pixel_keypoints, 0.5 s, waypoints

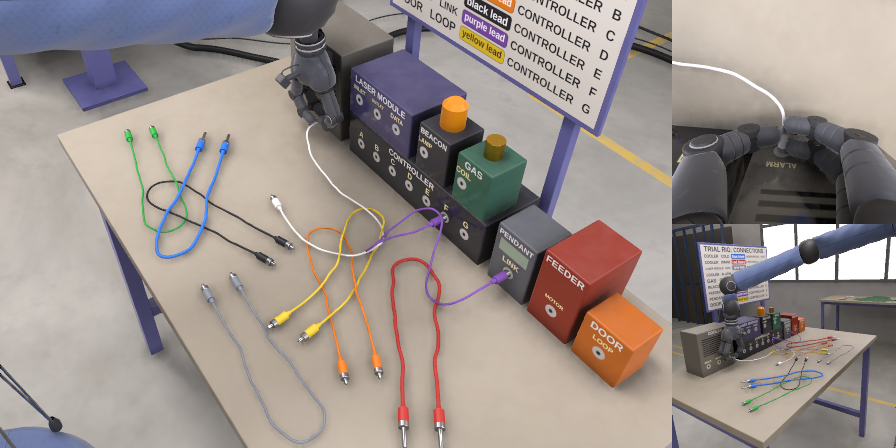R -36 -218 1399, 7 67 74, -58 -57 58, 3, tips 0 -15 159, 15 9 160, -15 13 161. Base. Camera 874, 0 -71 -70

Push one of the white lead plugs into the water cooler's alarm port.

R481273502488347503484341501t500513492i500490494m500488494 B500501500
